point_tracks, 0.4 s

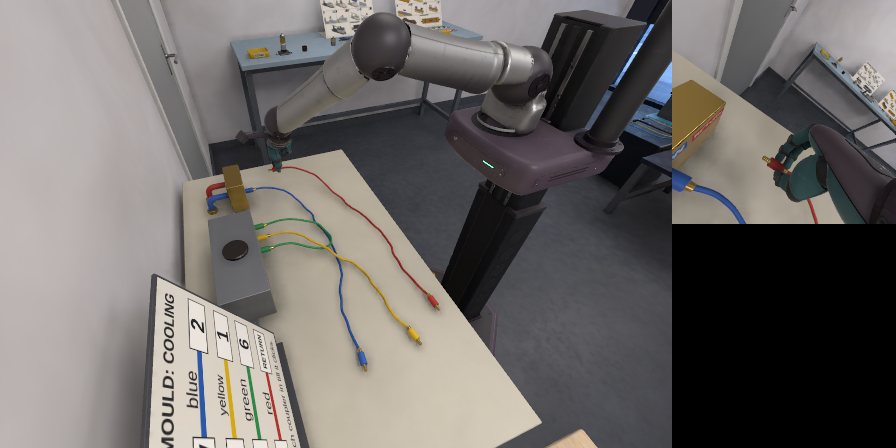R -190 -187 1011, 2 71 70, -30 -67 68, 8, tips 15 37 123, 23 61 125, 6 58 124, -10 43 56, -22 42 51. Base. Camera 648, -1 -71 -70
0: (271.0, 132.5, 0.926)
1: (277.8, 168.4, 1.001)
2: (276.3, 163.8, 1.020)
3: (0.015, 0.037, 0.123)
4: (0.023, 0.061, 0.125)
5: (0.006, 0.058, 0.124)
6: (-0.010, 0.043, 0.056)
7: (-0.022, 0.042, 0.051)
base: (0.000, 0.000, 0.000)

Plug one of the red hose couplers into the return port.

0: (251.7, 140.8, 0.920)
1: (260.2, 175.5, 0.998)
2: (259.3, 172.1, 1.011)
3: (0.017, 0.052, 0.117)
4: (0.022, 0.051, 0.122)
5: (0.006, 0.052, 0.121)
7: (-0.021, 0.041, 0.052)
